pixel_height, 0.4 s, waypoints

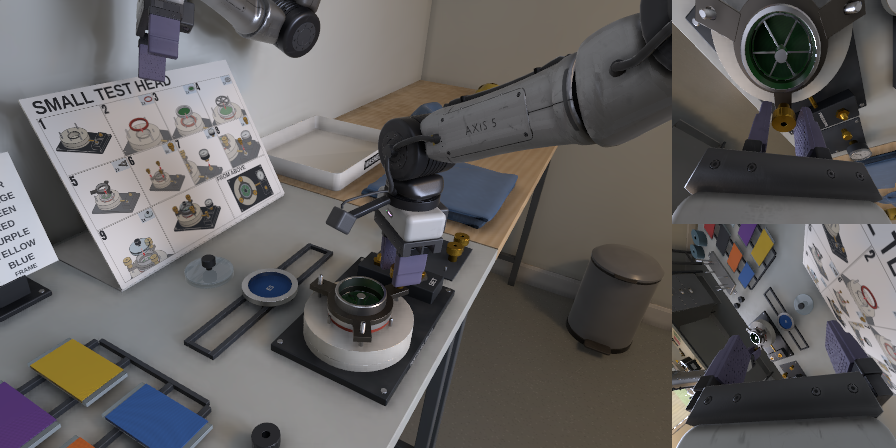R -253 149 732, 4 84 -54, -45 50 74, 94. L 109 363 541, 0 100 0, -30 0 95, 31. Base. Camera 464, 3 49 87, 100 -6 0

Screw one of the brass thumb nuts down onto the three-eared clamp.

R156060315 L399266101500396501500 B500500500
